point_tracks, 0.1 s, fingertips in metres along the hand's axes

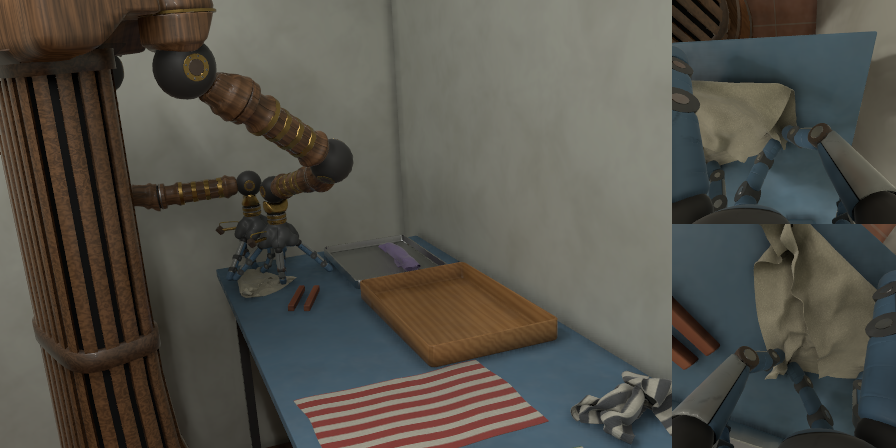R -164 167 2141, 8 96 26, -4 -26 96, 10, tips 0 -11 179, 145 0 158, 0 18 178, -146 0 157. L -254 142 2260, 8 96 26, -86 -7 51, 8, tips 0 10 178, 146 1 158, 1 -18 178, -146 0 157. Base. Camera 725, -8 -96 -26
0: (278.3, 240.0, 2.109)
1: (282.1, 278.4, 2.126)
2: (282.4, 275.2, 2.155)
3 thumb: (0.000, -0.011, 0.179)
4 index: (0.145, 0.000, 0.158)
5 middle: (0.000, 0.018, 0.178)
6 ring: (-0.146, 0.000, 0.157)
10: (253.6, 231.3, 2.229)
11: (254.3, 265.8, 2.268)
12: (261.2, 266.7, 2.253)
13 thumb: (0.000, 0.010, 0.178)
14 index: (0.146, 0.001, 0.158)
15 middle: (0.001, -0.018, 0.178)
16 ring: (-0.146, 0.000, 0.157)
base: (0.000, 0.000, 0.000)

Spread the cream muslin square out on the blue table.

0: (278.4, 240.4, 2.111)
1: (282.2, 278.7, 2.129)
2: (282.5, 275.7, 2.156)
3 thumb: (0.000, -0.007, 0.179)
4 index: (0.146, 0.000, 0.158)
5 middle: (0.000, 0.019, 0.179)
6 ring: (-0.147, 0.000, 0.157)
10: (254.0, 231.9, 2.228)
11: (254.9, 266.5, 2.266)
12: (261.4, 267.3, 2.253)
13 thumb: (0.000, 0.006, 0.179)
14 index: (0.146, 0.000, 0.158)
15 middle: (0.000, -0.020, 0.179)
16 ring: (-0.147, 0.000, 0.157)
